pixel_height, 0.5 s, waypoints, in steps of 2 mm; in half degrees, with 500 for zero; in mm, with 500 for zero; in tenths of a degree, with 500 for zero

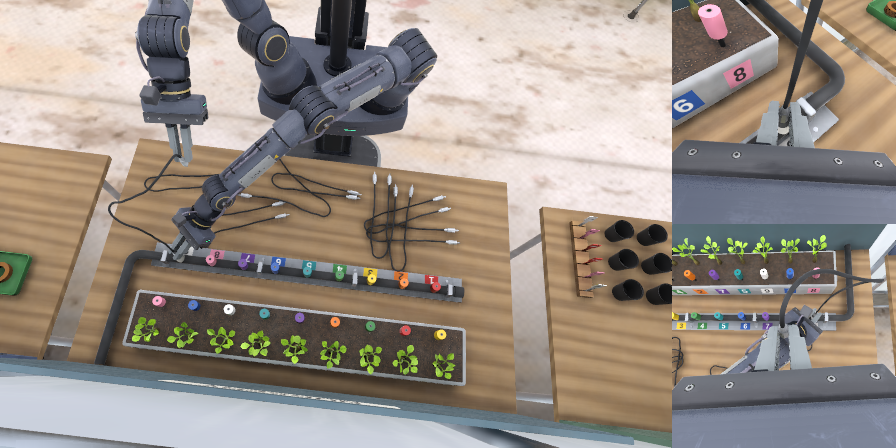R -282 750 426, -1 79 -61, -100 0 2, 10. L -383 1075 309, -59 60 -53, -66 1 75, 11. Base. Camera 1957, 4 94 35, 100 -5 0

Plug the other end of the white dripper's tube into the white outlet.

R182155604500500500490 L177252437502500498489 B500500500
